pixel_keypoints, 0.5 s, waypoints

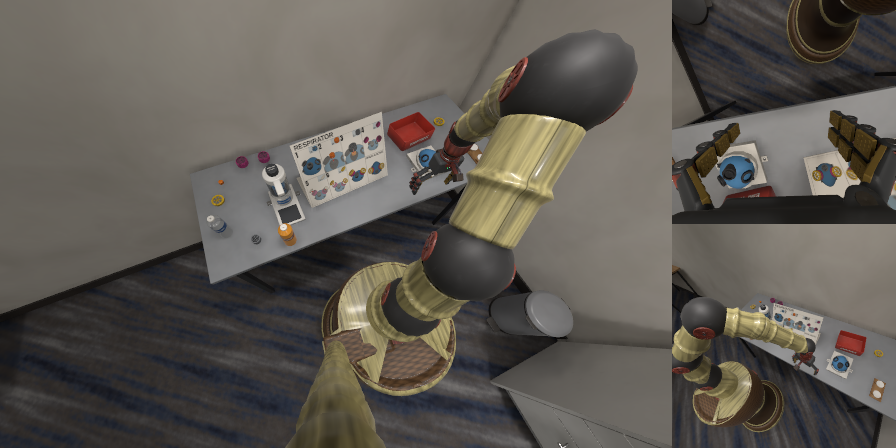R 372 -149 895, 0 42 91, -97 23 -10, 132. Base. Camera 935, 0 -41 -91

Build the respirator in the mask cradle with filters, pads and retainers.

B570615500
